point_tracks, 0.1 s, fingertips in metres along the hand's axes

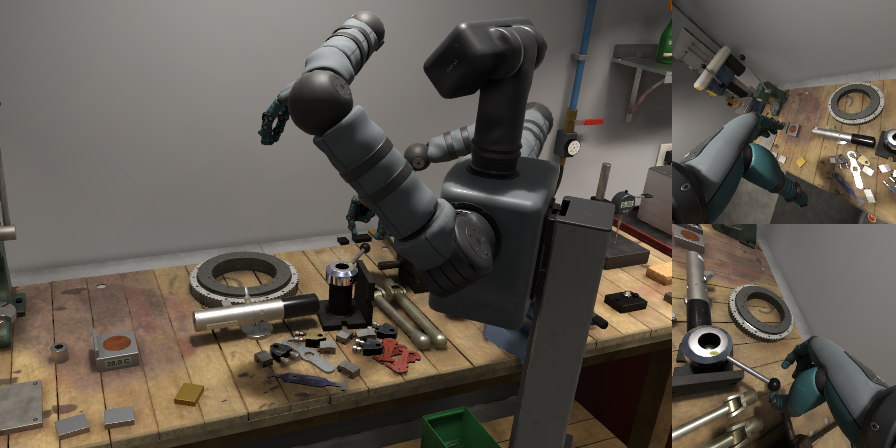R 70 19 1635, -5 94 34, -93 -17 34, 26, tips 15 18 124, 15 75 125, 6 43 74, -10 41 66, -21 39 59. L -56 -143 1197, -5 92 39, 92 19 -34, 96, tips 15 12 123, 21 -106 124, 4 -106 125, -13 -107 122, -28 -104 102. Camera 1683, 5 -92 -39
0: (368.3, 182.4, 1.594)
1: (374.0, 233.0, 1.627)
2: (355.8, 229.5, 1.643)
3 thumb: (0.015, 0.018, 0.124)
4 index: (0.015, 0.075, 0.125)
5 middle: (0.006, 0.043, 0.074)
6 ring: (-0.010, 0.041, 0.066)
7 little: (-0.021, 0.039, 0.059)
10: (304.9, 70.2, 1.149)
11: (333.7, 145.5, 1.177)
12: (272.8, 135.1, 1.217)
13 thumb: (0.015, 0.012, 0.123)
14 index: (0.021, -0.106, 0.124)
15 middle: (0.004, -0.106, 0.125)
16 ring: (-0.013, -0.107, 0.122)
17 little: (-0.028, -0.104, 0.102)

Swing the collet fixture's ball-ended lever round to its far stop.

0: (368.8, 184.3, 1.595)
1: (374.3, 234.0, 1.634)
2: (356.4, 229.9, 1.651)
4 index: (0.016, 0.074, 0.125)
10: (304.8, 70.3, 1.149)
11: (333.6, 145.5, 1.177)
12: (272.8, 135.1, 1.217)
